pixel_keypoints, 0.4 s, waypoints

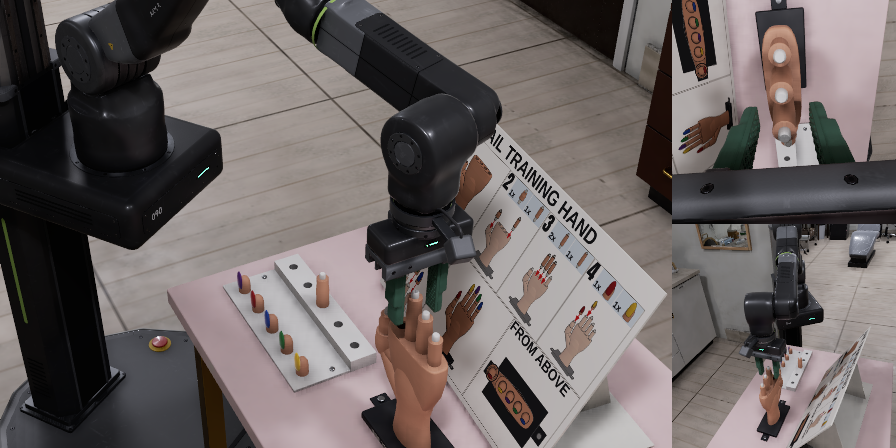R 91 94 1218, -1 80 60, -88 27 -38, 40. Camera 1018, 0 -80 -60

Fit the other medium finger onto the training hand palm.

R581431480597550482552574481
